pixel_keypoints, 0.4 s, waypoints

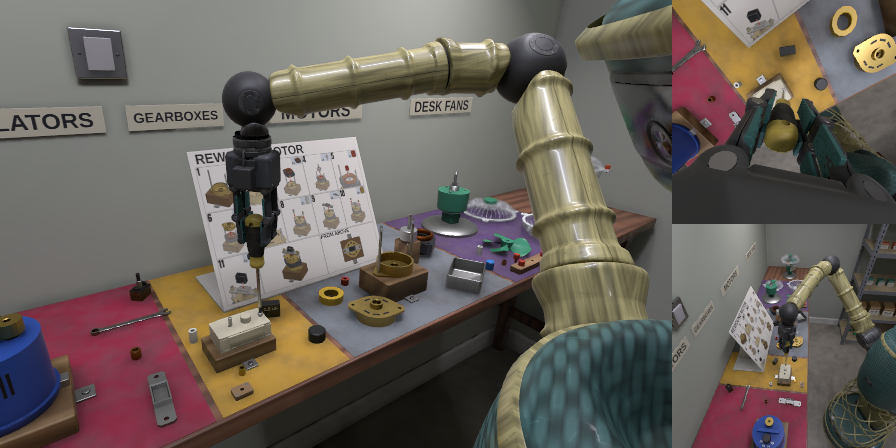R -144 12 738, -3 92 39, 97 11 -20, 31. Camera 518, 2 -93 -35

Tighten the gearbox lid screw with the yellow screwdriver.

R417417504411509504432514502
